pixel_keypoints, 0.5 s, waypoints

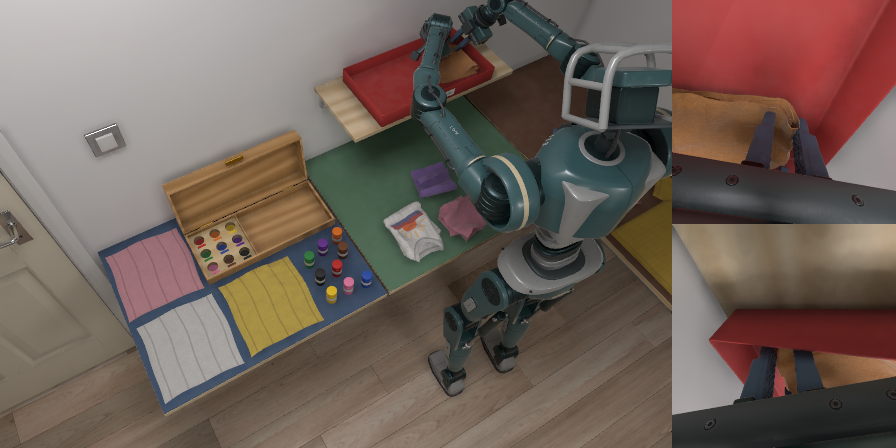R 390 -586 1804, -47 34 82, 46 88 -10, 20. L 309 -542 1779, 7 10 99, -46 -88 12, 20. Base. Camera 1570, 2 -54 -84

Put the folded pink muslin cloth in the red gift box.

R643186492614210492619227493 L598213492590227492595243494 B500500500
